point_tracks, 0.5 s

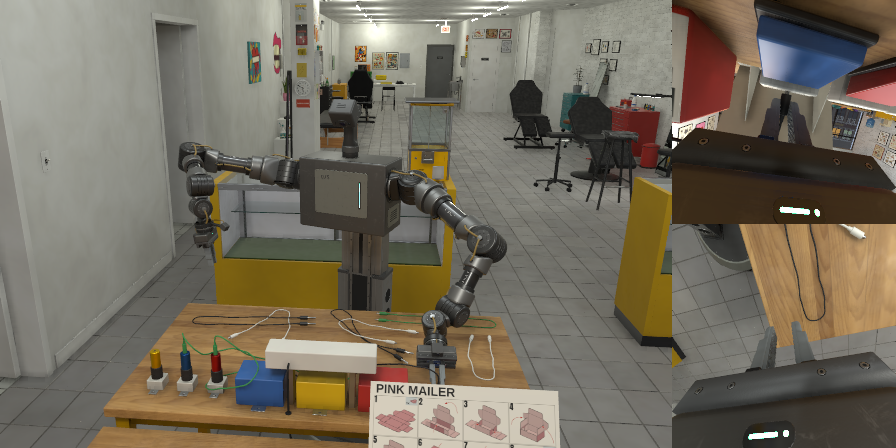R -456 138 2053, 13 95 28, -10 30 -95, 23. L 281 445 1536, -9 65 -75, 100 3 -9, 12. Base. Camera 943, 0 -96 -30
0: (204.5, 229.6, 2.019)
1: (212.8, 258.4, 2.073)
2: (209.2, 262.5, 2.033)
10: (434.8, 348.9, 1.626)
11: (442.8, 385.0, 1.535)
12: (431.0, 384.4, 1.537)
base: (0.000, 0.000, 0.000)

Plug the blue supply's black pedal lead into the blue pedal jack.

0: (204.4, 229.9, 2.017)
1: (212.7, 258.6, 2.071)
2: (209.1, 262.8, 2.031)
10: (434.6, 353.1, 1.629)
11: (440.0, 389.7, 1.540)
12: (432.7, 389.3, 1.542)
